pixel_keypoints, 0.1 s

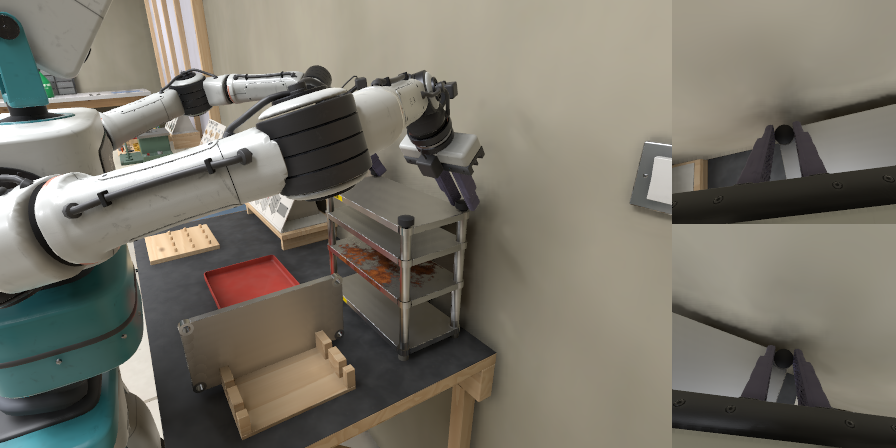R 244 -46 768, 50 55 67, 66 26 -70, 28. L 102 -141 1015, 57 64 51, 39 34 -86, 28. Base. Camera 582, -5 -92 -38

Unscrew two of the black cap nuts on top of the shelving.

R619404480621463485631464517 L519363482543416514537415487 B500500500
